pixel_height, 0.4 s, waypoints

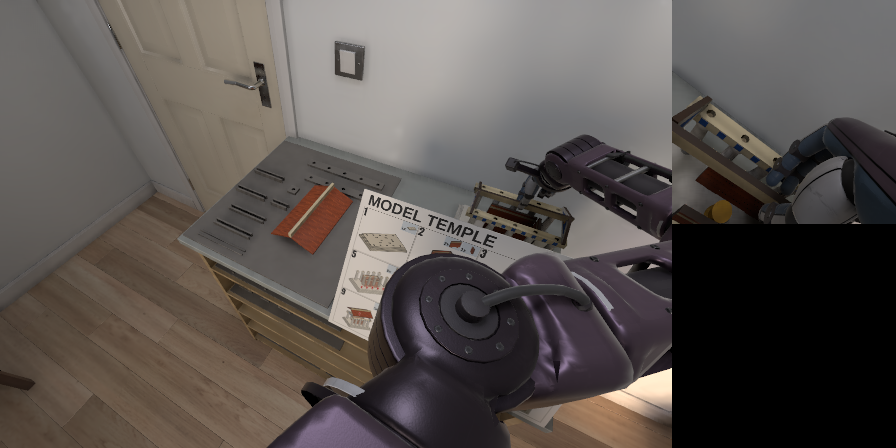R 421 477 461, -2 100 -3, 55 4 84, 13, tips 12 25 105, 20 50 106, 5 52 105, -8 34 54, -18 33 49. Base. Head -56 50. Camera 621, 0 77 64, 100 0 0

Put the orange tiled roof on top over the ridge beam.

R523199146500500500503t500498499i500504499m500501500r500500502l500500501 B500500500 E501500
